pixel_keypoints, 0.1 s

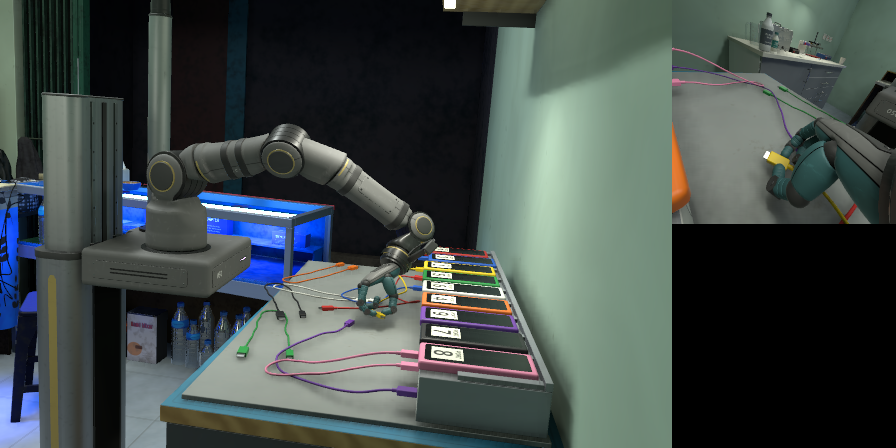R 82 180 1186, 7 94 -33, -95 -3 -31, 3, tips 15 27 90, 15 50 92, 6 37 61. Base. Camera 1250, 6 -98 -17

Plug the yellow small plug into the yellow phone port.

R534514518548600522541600521t501506497i501494496m500500498 B500500500
